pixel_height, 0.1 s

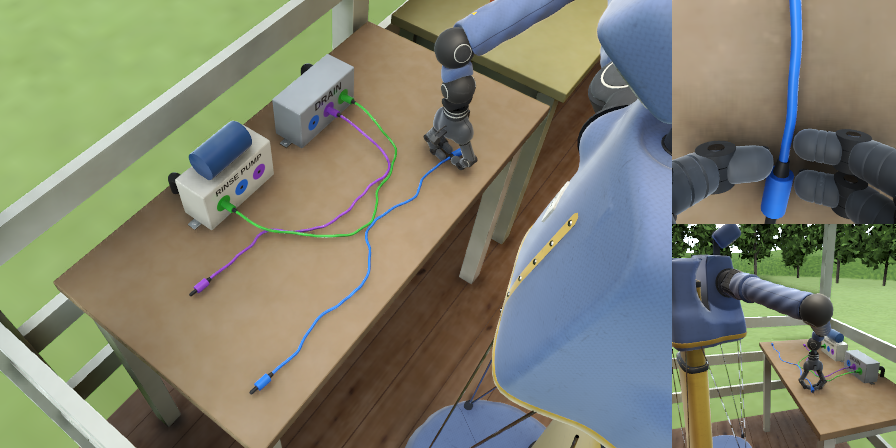R 299 1270 1146, 7 100 6, -66 0 75, 13, tips 0 -19 159, 15 15 160, -15 18 160. Base. Camera 1274, 0 81 59, 100 0 0

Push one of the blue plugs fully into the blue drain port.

R449158003500500500496t500504499i500496500m500502500
